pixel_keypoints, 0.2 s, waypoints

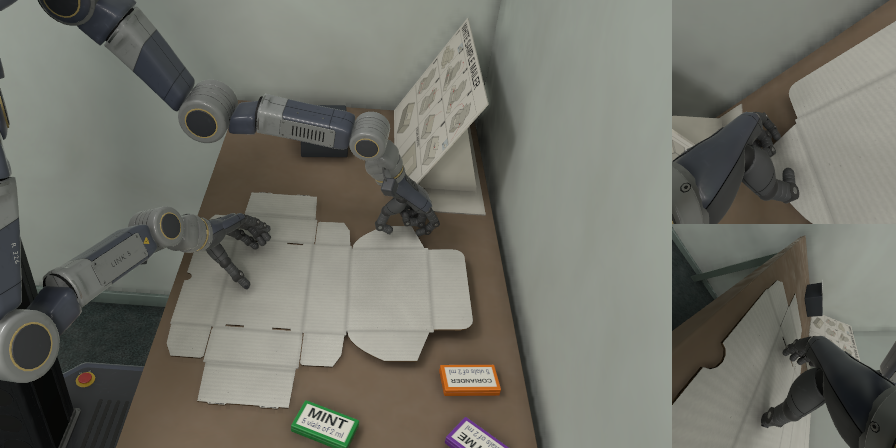R -161 71 1313, 62 63 46, 11 -65 75, 93, tips 15 -8 124, 23 100 125, 4 100 125, -12 100 122, -28 100 105. L 132 22 1388, -20 78 59, -97 -8 -22, 30, tips 16 -17 107, 16 -79 108, 6 -44 75, -10 -40 66, -21 -39 60. Base. Camera 895, 4 -78 -62

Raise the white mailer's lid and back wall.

R372503505409591510420537501t524517501i502495502m500500500r500500500l500501500 L579444500554516501571518498t500500500i503515495m500500499r500500501l500500500 B500500500
